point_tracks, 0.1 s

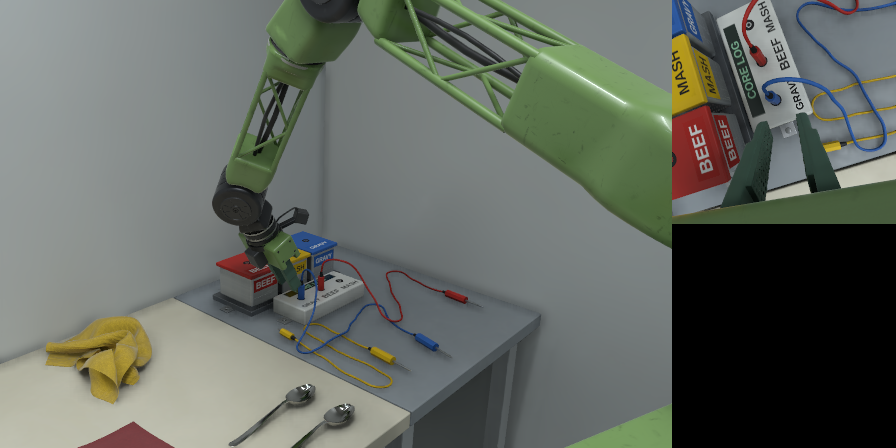R -89 119 1390, 32 72 62, 68 28 -68, 28. Base. Camera 662, 3 -94 -34
0: (266.4, 240.5, 1.315)
1: (282.0, 279.4, 1.406)
2: (297.3, 287.7, 1.373)
base: (0.000, 0.000, 0.000)

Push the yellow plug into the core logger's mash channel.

0: (271.1, 232.0, 1.317)
1: (280.8, 277.0, 1.399)
2: (294.7, 286.1, 1.365)
